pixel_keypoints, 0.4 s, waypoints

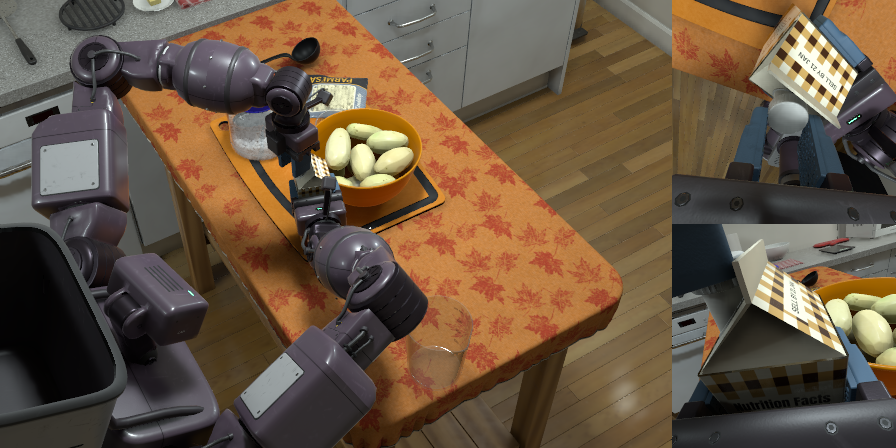R -46 -73 1774, -20 -72 66, 98 -17 10, 69. L -79 -117 1701, 2 67 74, 67 54 -51, 29. Camera 2329, -3 -67 -74

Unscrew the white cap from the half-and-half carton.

R487509500457448500496439500 L454336500468420498446395502
